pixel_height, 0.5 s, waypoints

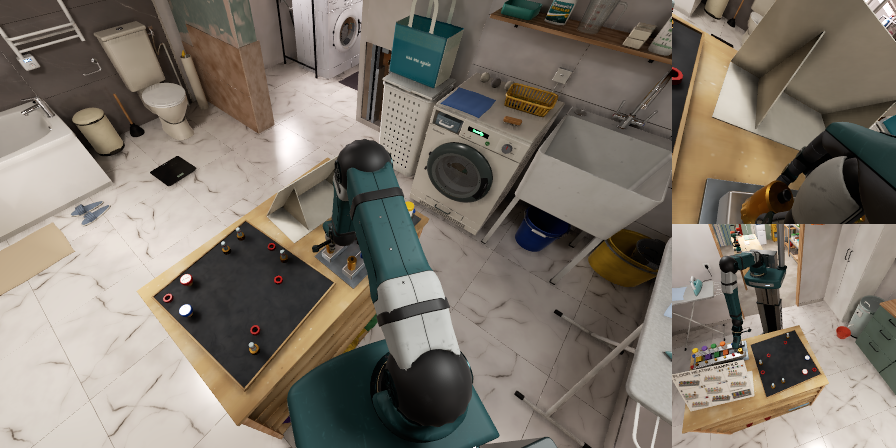R -20 904 622, 0 100 0, -24 0 97, 16, tips 15 25 125, 16 67 126, 7 44 70. Base. Head -18 52. Camera 1001, 0 79 62, 100 0 0

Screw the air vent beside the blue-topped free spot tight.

R330242098500500500504t488498499i511502500m500500499 B500500500
